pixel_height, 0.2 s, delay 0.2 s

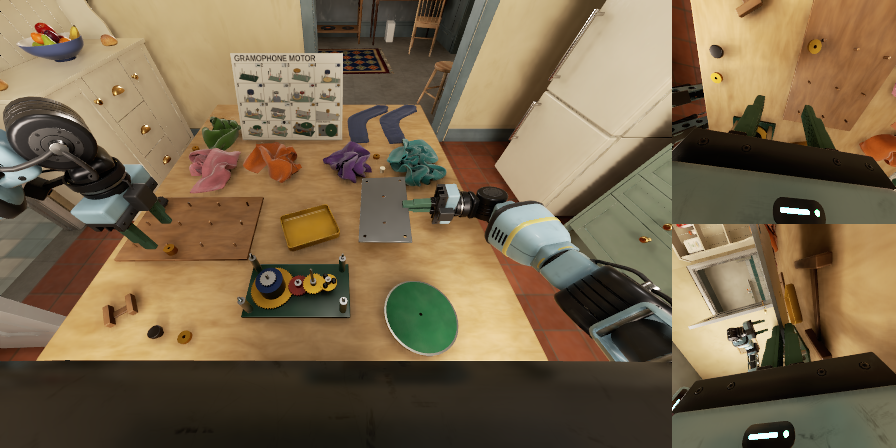R 197 462 425, -99 14 9, 14 99 -1, 5. L -359 361 265, -1 100 1, 0 -1 100, 52. Base. Head 0 52. Camera 531, 0 79 62, 100 0 0

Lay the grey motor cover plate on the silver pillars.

R399197101503517517496 L155230170 B500500500 E500500
